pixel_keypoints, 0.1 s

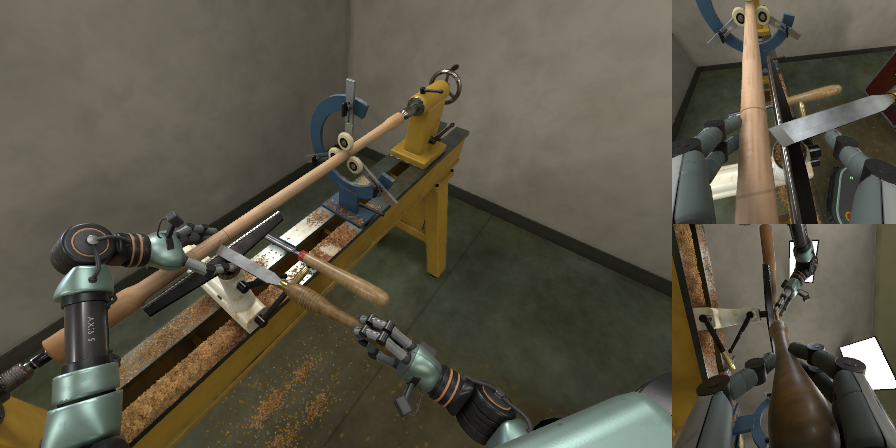R 46 194 568, -84 -48 27, 13 -65 -75, 12, tips 0 -15 143, 12 13 144, -12 15 146. L -254 58 674, 61 7 79, 61 60 -52, 91, tips 0 54 146, 12 -53 146, -12 -54 146. Base. Head -17 46. Camera 1659, 0 -70 -72

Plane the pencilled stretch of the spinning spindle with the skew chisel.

R583713503522658495524651510t500521490i500486494m500481492 L326538506394563506375517503t500500500i500505500m500502500 B500500500
